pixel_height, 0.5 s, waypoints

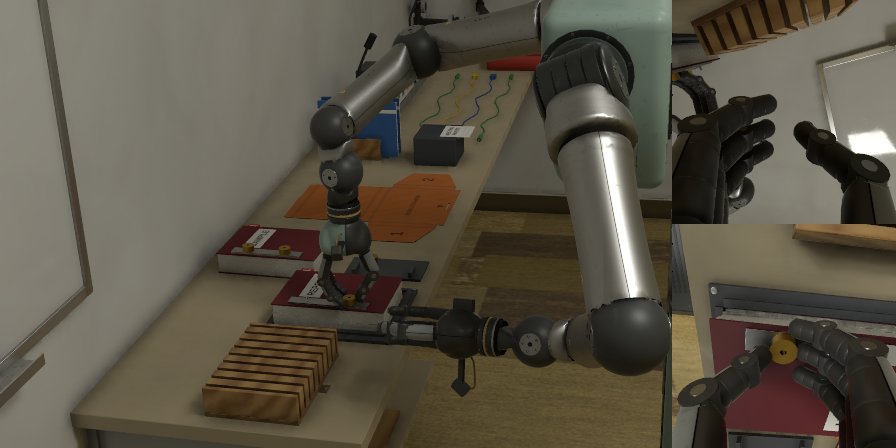R -31 879 1825, 0 100 -1, -99 0 10, 19, tips 0 -19 145, 23 13 145, 0 18 147, -23 14 145. L 39 817 1568, -89 7 44, -43 -37 -82, 15, tips 0 18 144, 23 -15 146, 0 -15 146, -23 -15 146. Base. Camera 956, -2 38 93, 100 6 0

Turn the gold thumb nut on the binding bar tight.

R347293076500524500508t500496499i500505500m500505500r500504500 L392326138500500500499t500500500i500500500m500500500r500500500 B500500500
